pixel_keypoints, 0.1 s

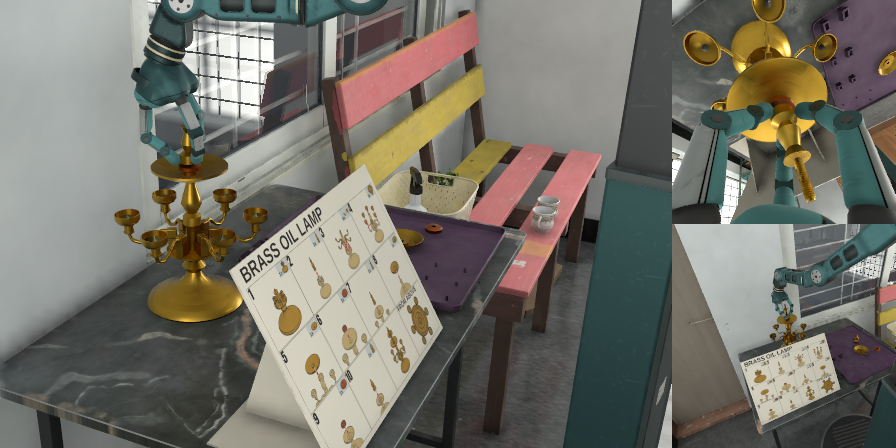R -237 -115 1380, 24 88 41, 96 -27 2, 29, tips 0 -23 152, 20 11 153, -20 11 153. Base. Camera 718, 3 -92 -40

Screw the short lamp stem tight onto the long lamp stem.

R330291491338402493368382506t500496500i504502500m496502500 B500500500
